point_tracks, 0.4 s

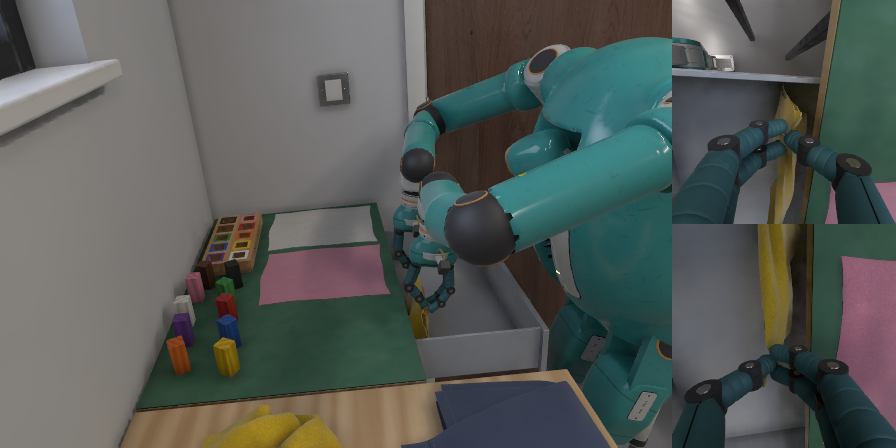R 166 91 1222, -2 91 41, -100 0 -5, 0, tips 0 -17 143, 12 -5 144, -12 -7 143. L 183 155 1074, -1 92 40, -100 1 -5, 0, tips 0 9 143, 12 -5 146, -12 -5 144. Base. Camera 1415, -10 -91 -41
0: (412.7, 214.6, 1.173)
1: (413.1, 263.4, 1.223)
2: (404.3, 263.4, 1.222)
3: (0.000, -0.017, 0.143)
4: (0.012, -0.005, 0.144)
5: (-0.012, -0.007, 0.143)
10: (432.7, 246.9, 1.025)
11: (422.4, 301.3, 1.073)
12: (432.4, 301.2, 1.074)
13: (0.000, 0.009, 0.143)
14: (0.012, -0.005, 0.146)
15: (-0.012, -0.005, 0.144)
base: (0.000, 0.000, 0.000)

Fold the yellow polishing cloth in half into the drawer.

0: (427.0, 221.7, 1.181)
1: (427.4, 269.7, 1.231)
2: (418.6, 269.8, 1.231)
3: (0.000, -0.007, 0.139)
4: (0.012, -0.012, 0.140)
5: (-0.012, -0.012, 0.140)
10: (448.8, 254.8, 1.033)
11: (439.0, 308.6, 1.081)
12: (448.9, 308.3, 1.081)
13: (0.000, -0.003, 0.138)
14: (0.012, 0.008, 0.140)
15: (-0.012, 0.002, 0.141)
